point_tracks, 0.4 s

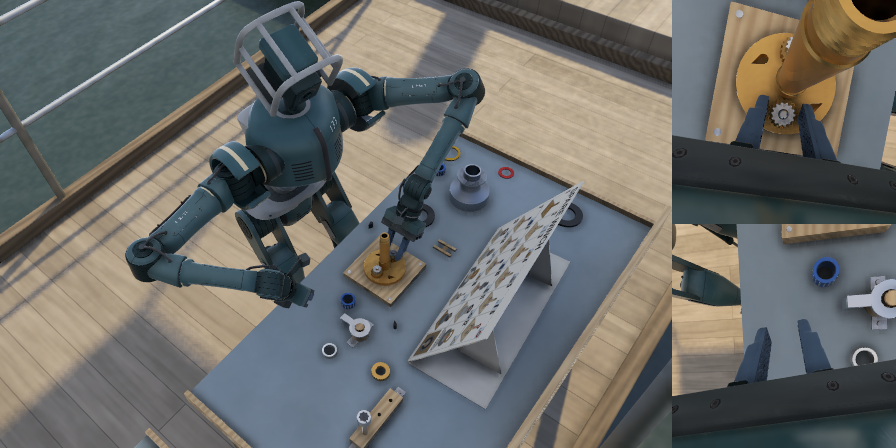R -85 179 1584, 32 20 93, 85 37 -37, 31. L 160 80 1721, -27 85 46, -76 -48 44, 34. Base. Camera 1458, -7 -62 -78
0: (284.0, 287.0, 1.473)
1: (294.2, 287.8, 1.593)
2: (310.3, 295.9, 1.575)
10: (405.5, 215.0, 1.665)
11: (384.2, 246.5, 1.732)
12: (399.4, 256.0, 1.709)
base: (0.000, 0.000, 0.000)

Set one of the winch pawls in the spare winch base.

0: (284.1, 287.2, 1.473)
1: (294.2, 288.0, 1.594)
2: (310.4, 296.1, 1.575)
10: (411.6, 201.6, 1.639)
11: (391.2, 235.7, 1.702)
12: (406.6, 243.7, 1.681)
